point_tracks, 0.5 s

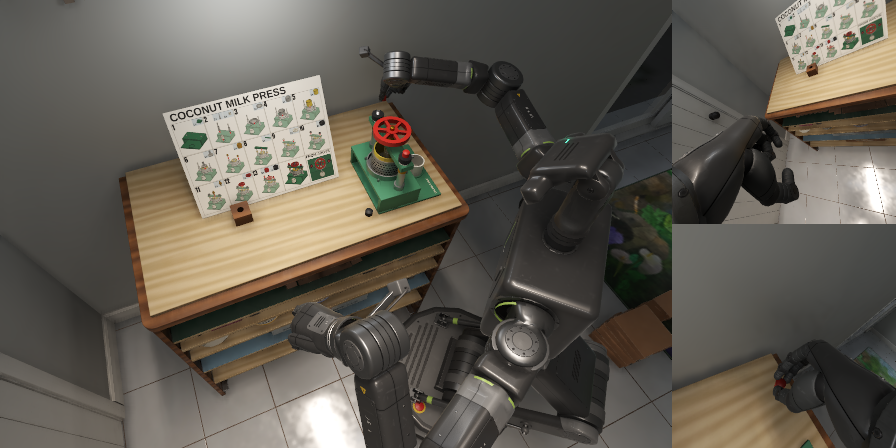R 149 -403 1272, -24 42 87, 50 -72 49, 8, tips 15 35 124, 24 57 125, 5 60 125, -10 42 56, -22 42 51. L -27 203 734, -1 56 83, 81 49 -32, 21, tips 17 -22 107, 17 -72 108, 6 -43 74, -10 -40 66, -22 -39 60. Base. Camera 977, 1 -55 -83
0: (397.1, 64.7, 1.167)
1: (380.7, 96.6, 1.265)
2: (384.6, 91.5, 1.278)
3: (0.015, 0.035, 0.124)
4: (0.024, 0.057, 0.125)
5: (0.005, 0.060, 0.125)
6: (-0.010, 0.042, 0.056)
7: (-0.022, 0.042, 0.051)
10: (318.4, 310.6, 0.635)
11: (329.3, 342.5, 0.728)
12: (311.3, 329.4, 0.741)
13: (0.017, -0.022, 0.107)
14: (0.017, -0.072, 0.108)
15: (0.006, -0.043, 0.074)
16: (-0.010, -0.040, 0.066)
17: (-0.022, -0.039, 0.060)
base: (0.000, 0.000, 0.000)

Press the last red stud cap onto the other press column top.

0: (398.0, 58.3, 1.052)
1: (380.6, 94.3, 1.149)
2: (382.7, 90.0, 1.160)
3: (0.016, 0.049, 0.119)
4: (0.023, 0.052, 0.124)
5: (0.005, 0.053, 0.122)
6: (-0.011, 0.042, 0.056)
7: (-0.021, 0.041, 0.052)
10: (318.5, 311.0, 0.635)
11: (329.3, 342.8, 0.728)
12: (311.3, 329.6, 0.741)
17: (-0.021, -0.039, 0.060)
